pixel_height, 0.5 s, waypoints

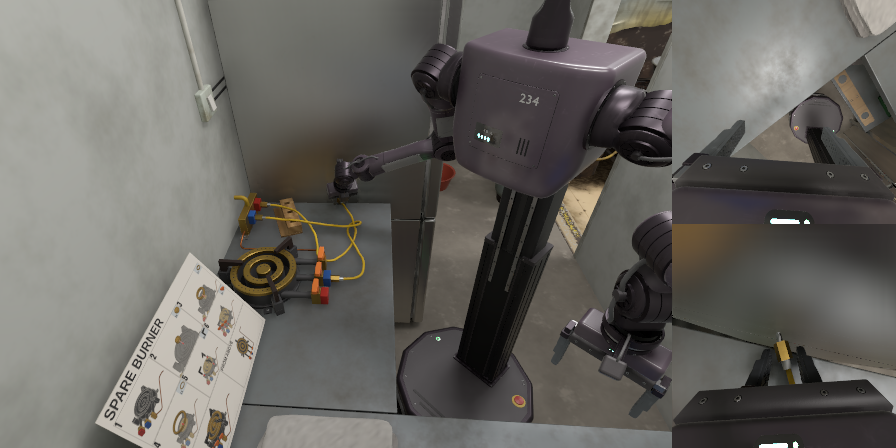R -31 898 1270, -11 88 47, 98 0 22, 35. L 386 617 338, 0 100 0, -65 0 76, 110. Base. Camera 915, -3 62 78, 100 5 0

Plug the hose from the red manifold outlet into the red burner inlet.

R339200017500500500465 L594380298 B500500500
